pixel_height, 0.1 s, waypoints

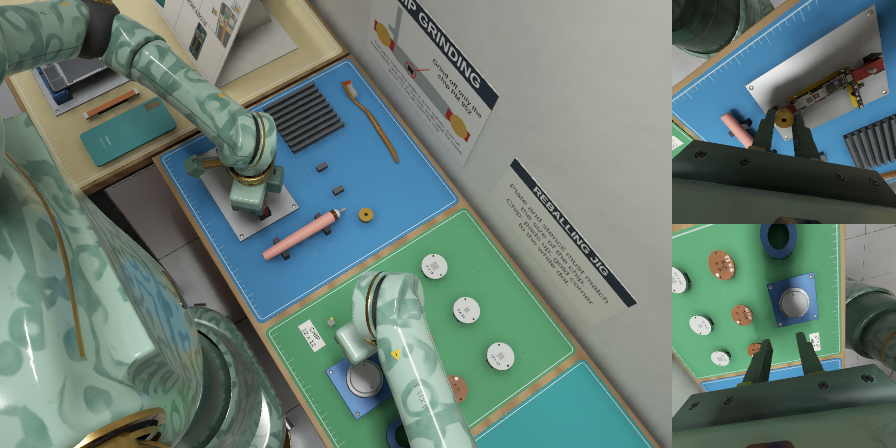R 82 873 166, 1 100 0, -84 1 -54, 34. L -100 939 416, 0 100 1, 17 -1 98, 25. Base. Camera 990, 3 93 37, 100 -3 0

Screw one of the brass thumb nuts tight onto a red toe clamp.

R373340118500500499500 L258199051499599501475 B500500500
